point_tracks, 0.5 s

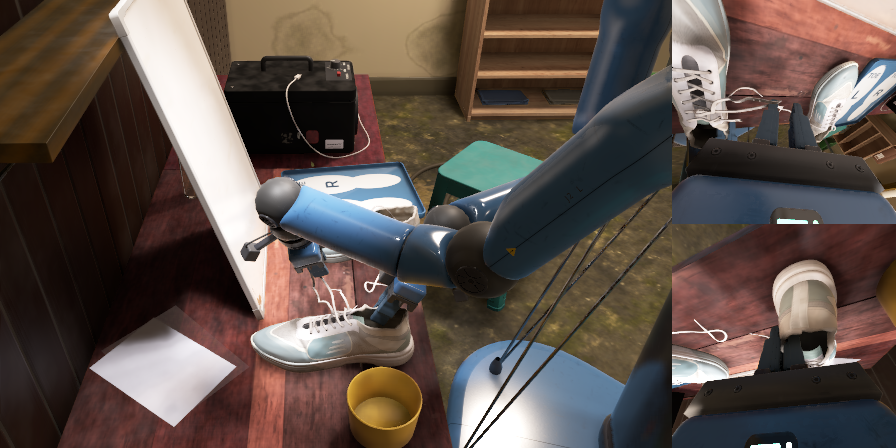R 81 162 1067, -43 70 58, -13 58 -80, 8. L -32 74 1085, 24 48 84, -16 -84 52, 19. Base. Camera 825, 1 -80 -60
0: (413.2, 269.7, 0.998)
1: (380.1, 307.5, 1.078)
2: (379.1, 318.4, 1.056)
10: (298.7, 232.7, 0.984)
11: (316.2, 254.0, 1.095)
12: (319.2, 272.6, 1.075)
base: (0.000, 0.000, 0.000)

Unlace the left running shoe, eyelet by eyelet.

0: (413.3, 270.8, 1.002)
1: (380.5, 310.1, 1.078)
2: (379.8, 317.9, 1.062)
10: (308.1, 256.3, 0.930)
11: (337.7, 271.7, 1.037)
12: (343.1, 291.0, 1.016)
